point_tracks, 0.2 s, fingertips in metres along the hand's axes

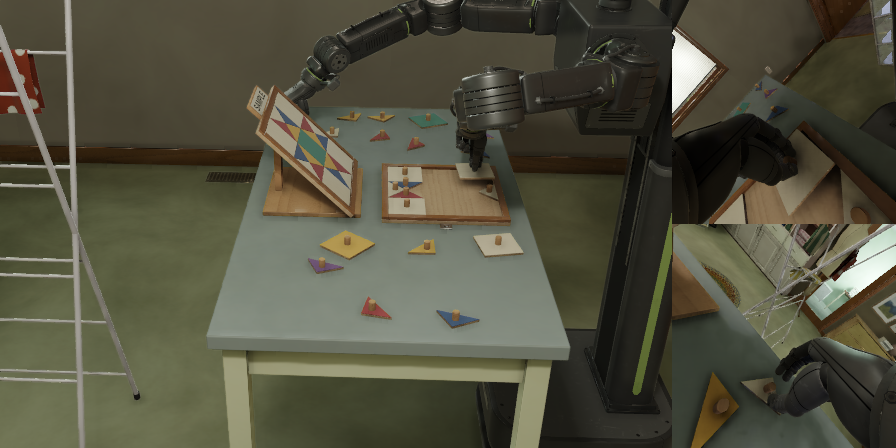R -104 -227 1988, 0 88 48, -99 7 -14, 25, tips 12 21 105, 20 58 105, 6 58 106, -8 34 55, -18 33 50. L 304 -131 1808, 0 87 49, -17 48 -86, 6, tips 12 -29 105, 21 -47 105, 5 -48 106, -8 -34 53, -18 -34 48. Base. Camera 797, 0 -88 -48
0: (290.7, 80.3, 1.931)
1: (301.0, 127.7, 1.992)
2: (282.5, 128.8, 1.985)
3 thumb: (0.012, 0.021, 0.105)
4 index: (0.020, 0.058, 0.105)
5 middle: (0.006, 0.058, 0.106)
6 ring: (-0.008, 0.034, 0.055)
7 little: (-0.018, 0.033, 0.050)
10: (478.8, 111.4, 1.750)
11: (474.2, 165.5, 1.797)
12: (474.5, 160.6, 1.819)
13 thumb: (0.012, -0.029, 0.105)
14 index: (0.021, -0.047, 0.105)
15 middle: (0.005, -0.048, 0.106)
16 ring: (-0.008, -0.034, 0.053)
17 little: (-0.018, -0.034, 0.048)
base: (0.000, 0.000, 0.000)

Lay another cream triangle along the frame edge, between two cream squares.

0: (290.9, 80.3, 1.930)
1: (301.2, 127.8, 1.991)
2: (282.7, 128.8, 1.985)
7 little: (-0.018, 0.033, 0.049)
10: (478.7, 112.0, 1.749)
11: (474.1, 165.6, 1.799)
12: (474.4, 161.8, 1.816)
13 thumb: (0.013, -0.033, 0.104)
14 index: (0.020, -0.045, 0.105)
15 middle: (0.005, -0.047, 0.105)
